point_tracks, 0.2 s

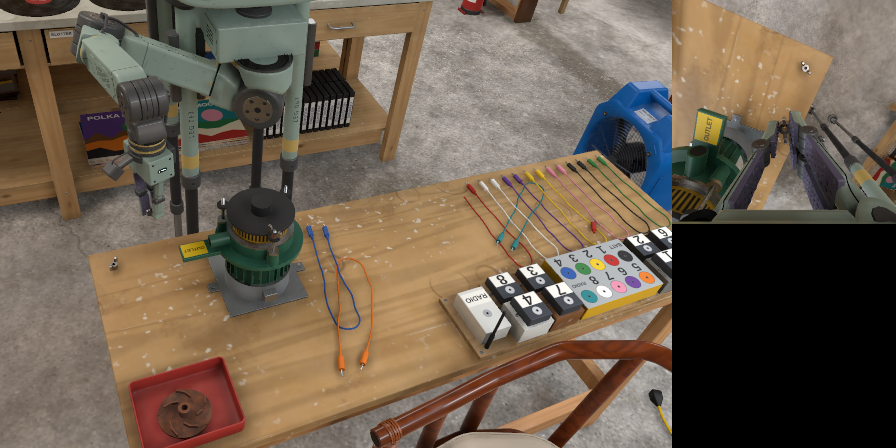R -355 -33 1184, -13 72 69, -70 -56 45, 13. Base. Camera 998, 13 -72 -69
0: (148.1, 157.6, 1.101)
1: (157.9, 210.7, 1.176)
2: (148.5, 201.6, 1.191)
base: (0.000, 0.000, 0.000)

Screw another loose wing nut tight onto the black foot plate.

0: (171.0, 142.8, 1.075)
1: (179.2, 197.6, 1.151)
2: (170.1, 189.5, 1.164)
